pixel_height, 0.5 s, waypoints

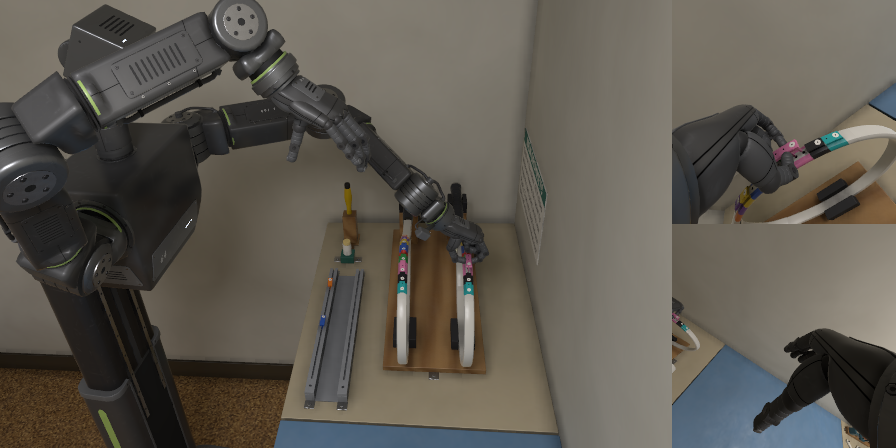R -41 375 720, 0 100 0, 98 0 -22, 81, tips 13 -10 103, 18 89 104, 3 90 105, -11 90 102, -24 88 86. L 225 813 1022, 9 100 -2, -99 9 10, 2, tips 15 -28 90, 15 -48 92, 6 -38 53, -9 -36 47, -18 -35 43. Base. Camera 1097, -4 56 83, 100 8 0

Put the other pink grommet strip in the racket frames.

R326156722 L468267271500500500498t501495498i501506497m500500500r500501500l500500500 B500500500
